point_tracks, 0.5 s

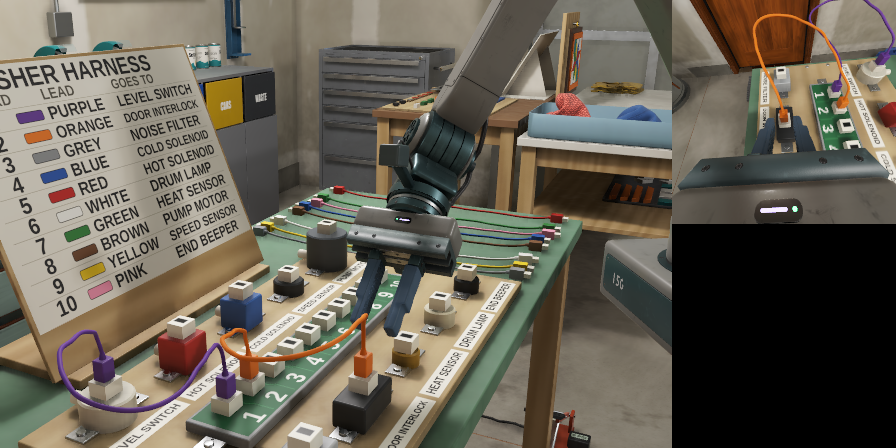R 41 96 730, -34 82 -46, -89 -14 43, 26. Base. Camera 417, 0 -95 -30
0: (410.5, 221.2, 0.785)
1: (396.6, 322.5, 0.720)
2: (355.2, 313.8, 0.740)
base: (0.000, 0.000, 0.000)

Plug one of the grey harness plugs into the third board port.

0: (405.6, 135.4, 0.811)
1: (394.7, 231.8, 0.757)
2: (356.4, 224.2, 0.770)
